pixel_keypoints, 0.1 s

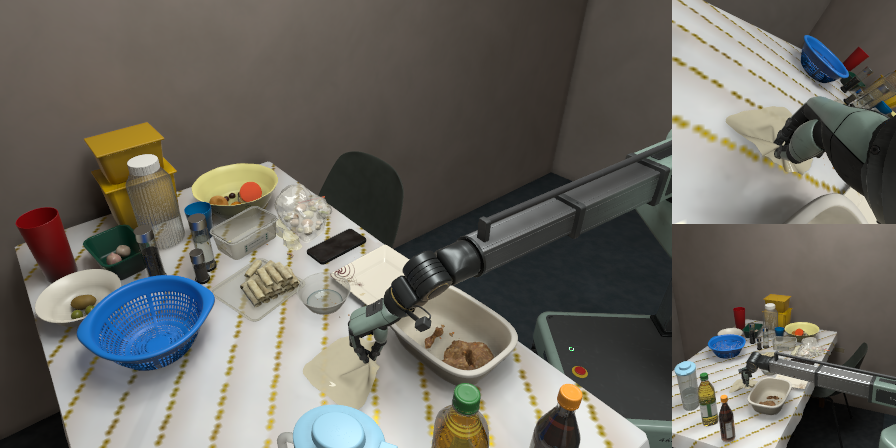R 67 271 1049, 5 83 56, -99 -1 11, 0, tips 16 39 125, 24 51 125, 6 49 126, -10 43 56. Camera 1614, -5 -83 -56

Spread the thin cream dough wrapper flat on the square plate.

R526616515532678516524680513t501515495i499495498m500491496r500499500
